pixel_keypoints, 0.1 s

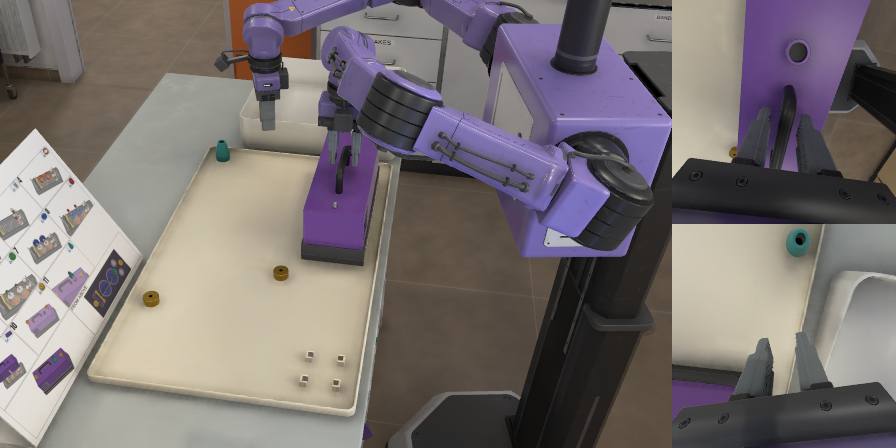R -147 -222 1518, -2 79 62, -18 -61 77, 28. L 16 -128 1337, -2 79 61, 99 10 -10, 31. Base. Camera 1742, 2 -79 -62

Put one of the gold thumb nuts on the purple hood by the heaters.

R429268498432354498430337498 L510310498
